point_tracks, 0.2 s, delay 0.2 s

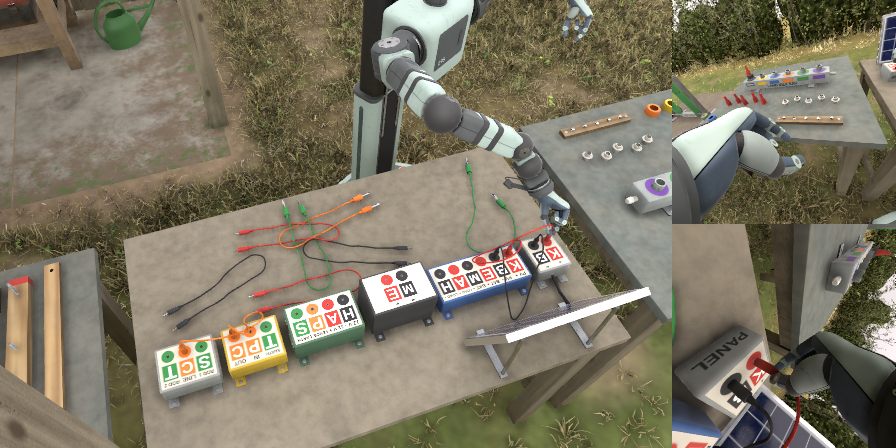R 579 20 1391, -2 99 13, 97 -1 26, 0, tips 10 31 104, 14 45 104, 5 37 54, -8 35 48. L 749 -600 1646, -31 85 42, -82 -47 33, 14, tips 13 -20 104, 13 -58 105, 6 -37 62, -9 -34 55. Base. Camera 1238, 0 -58 -81
0: (554.1, 185.8, 1.375)
1: (547.4, 230.6, 1.388)
2: (553.8, 230.5, 1.393)
3: (0.010, 0.031, 0.104)
4: (0.014, 0.045, 0.104)
5: (0.005, 0.037, 0.054)
6: (-0.008, 0.035, 0.048)
10: (590.5, -4.9, 1.596)
11: (565.5, 32.3, 1.652)
12: (576.0, 36.1, 1.641)
13: (0.013, -0.020, 0.104)
14: (0.013, -0.058, 0.105)
15: (0.006, -0.037, 0.062)
16: (-0.009, -0.034, 0.055)
base: (0.000, 0.000, 0.000)

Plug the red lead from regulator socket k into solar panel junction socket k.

0: (554.6, 186.9, 1.374)
1: (546.9, 231.6, 1.388)
2: (553.3, 231.6, 1.394)
3: (0.014, 0.048, 0.098)
4: (0.016, 0.033, 0.098)
6: (-0.008, 0.036, 0.047)
10: (590.8, -4.8, 1.594)
11: (565.9, 32.5, 1.651)
12: (576.3, 36.2, 1.639)
13: (0.013, -0.021, 0.104)
15: (0.005, -0.037, 0.062)
